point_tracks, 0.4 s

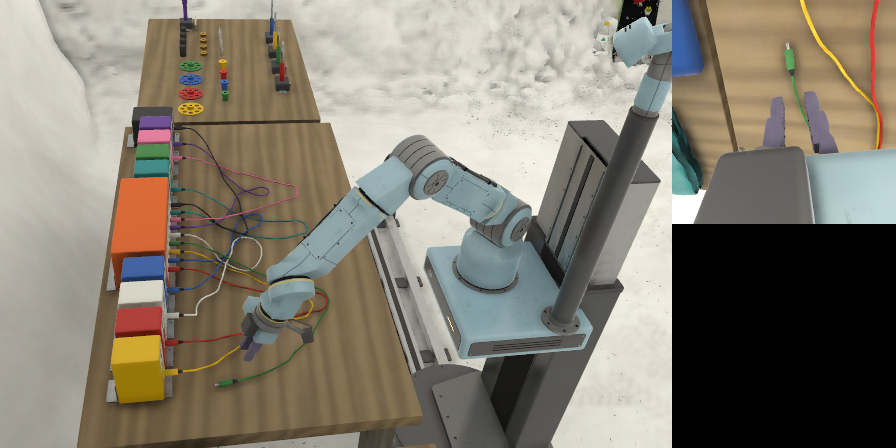R -176 261 1338, -47 78 43, -34 -60 72, 21. Base. Camera 1138, 7 -78 -62
0: (273.2, 309.6, 1.287)
1: (250.3, 360.1, 1.323)
2: (245.3, 345.0, 1.353)
base: (0.000, 0.000, 0.000)

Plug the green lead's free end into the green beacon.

0: (259.8, 330.0, 1.310)
1: (237.3, 378.6, 1.347)
2: (233.1, 363.4, 1.377)
